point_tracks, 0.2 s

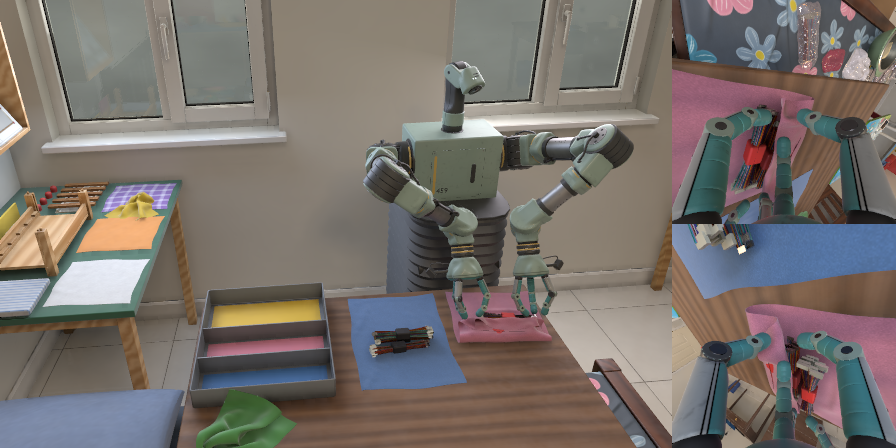R 356 238 1526, 9 99 -6, 62 -1 79, 35, tips 0 -26 147, 22 13 147, -22 12 147. L 534 231 1528, 9 99 -6, 71 -10 -70, 34, tips 0 25 147, 21 -12 146, -22 -13 147. Base. Camera 973, -2 -88 -47
0: (463.1, 266.9, 1.533)
1: (463.2, 312.8, 1.505)
2: (472.0, 310.2, 1.548)
3: (0.000, -0.026, 0.147)
4: (0.022, 0.013, 0.147)
5: (-0.022, 0.012, 0.147)
10: (528.9, 264.3, 1.535)
11: (543.4, 308.9, 1.508)
12: (524.1, 308.8, 1.547)
13: (0.000, 0.025, 0.147)
14: (0.021, -0.012, 0.146)
15: (-0.022, -0.013, 0.147)
base: (0.000, 0.000, 0.000)

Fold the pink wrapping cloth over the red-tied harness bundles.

0: (463.1, 267.2, 1.533)
1: (463.0, 313.2, 1.504)
2: (472.0, 310.5, 1.547)
3: (0.000, -0.027, 0.147)
4: (0.023, 0.013, 0.147)
5: (-0.023, 0.013, 0.147)
10: (528.9, 264.5, 1.535)
11: (544.2, 309.2, 1.507)
12: (523.4, 309.1, 1.548)
13: (0.000, 0.027, 0.147)
14: (0.027, -0.016, 0.148)
15: (-0.023, -0.014, 0.147)
